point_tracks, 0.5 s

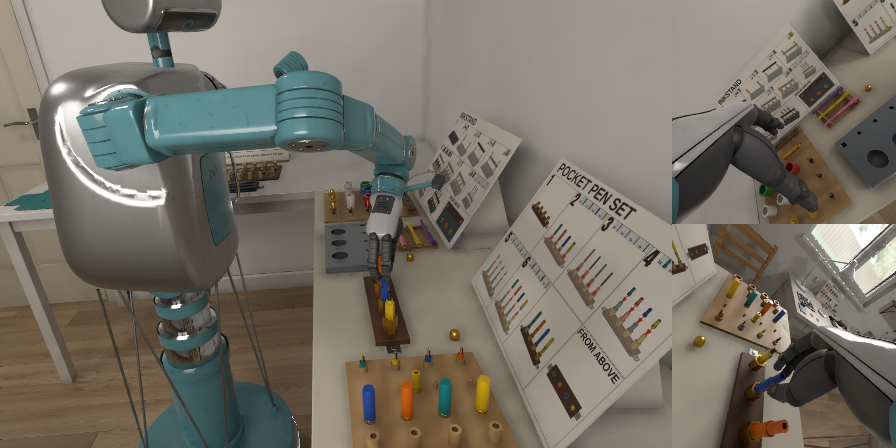R 90 84 786, 3 94 34, -40 32 -86, 19, tips 15 30 124, 23 64 125, 6 64 125. L 4 -214 1159, 7 91 40, -100 7 0, 96, tips 15 12 123, 21 -106 124, 4 -106 125. Base. Camera 492, -7 -91 -40
0: (385.0, 206.4, 0.746)
1: (387.7, 265.0, 0.803)
2: (381.2, 273.9, 0.770)
3: (0.015, 0.030, 0.124)
4: (0.023, 0.064, 0.125)
5: (0.006, 0.064, 0.125)
10: (333.3, 96.8, 1.111)
11: (314.7, 144.5, 1.159)
12: (357.9, 141.4, 1.159)
13: (0.015, 0.012, 0.123)
14: (0.021, -0.106, 0.124)
15: (0.004, -0.106, 0.125)
base: (0.000, 0.000, 0.000)

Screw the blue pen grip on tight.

0: (378.6, 206.7, 0.746)
1: (376.1, 266.0, 0.802)
2: (391.0, 272.4, 0.772)
4: (0.024, 0.065, 0.125)
10: (333.3, 96.8, 1.110)
11: (314.7, 144.6, 1.158)
12: (357.9, 141.4, 1.159)
